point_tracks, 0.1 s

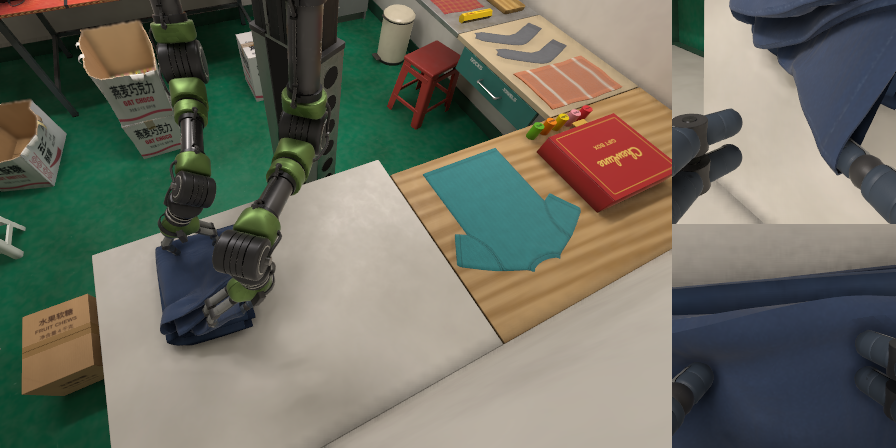R -393 59 877, -5 50 86, 91 -32 24, 83, tips 0 -51 146, 12 49 147, -12 49 147. L -235 195 684, -57 65 50, 65 -2 76, 49, tips 0 34 146, 12 -33 147, -12 -32 147. Base. Camera 865, 5 -50 -87
0: (178.0, 222.6, 0.773)
1: (175.2, 250.6, 0.865)
2: (212.9, 238.0, 0.890)
3: (0.000, -0.051, 0.146)
4: (0.012, 0.049, 0.147)
5: (-0.012, 0.049, 0.147)
10: (251.1, 281.8, 0.624)
11: (240.9, 308.8, 0.710)
12: (211.9, 316.2, 0.658)
13: (0.000, 0.034, 0.146)
14: (0.012, -0.033, 0.147)
15: (-0.012, -0.032, 0.147)
base: (0.000, 0.000, 0.000)

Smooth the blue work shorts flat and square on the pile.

0: (178.0, 222.7, 0.775)
1: (175.3, 250.5, 0.866)
2: (213.0, 238.0, 0.891)
10: (250.2, 281.5, 0.622)
11: (239.8, 308.6, 0.708)
12: (211.2, 315.9, 0.656)
13: (0.000, 0.032, 0.145)
